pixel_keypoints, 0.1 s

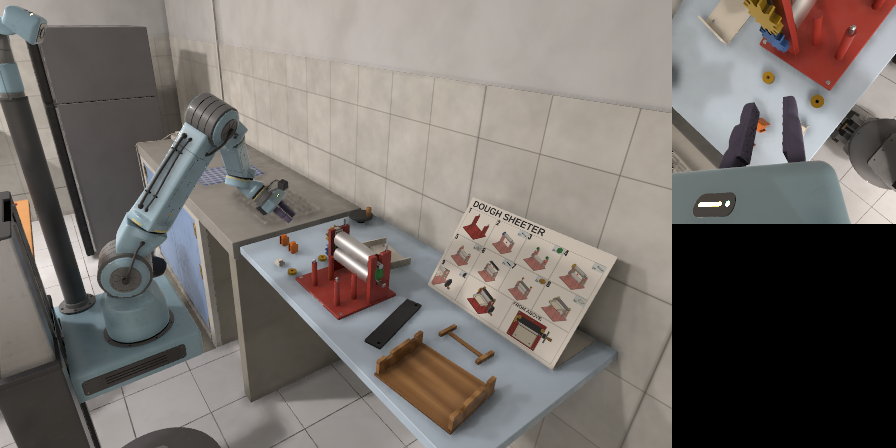R -150 -19 1347, 73 65 21, -19 48 -86, 27. Base. Camera 752, 1 -90 -44

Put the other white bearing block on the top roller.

R418462537447497518438507520 B500500500
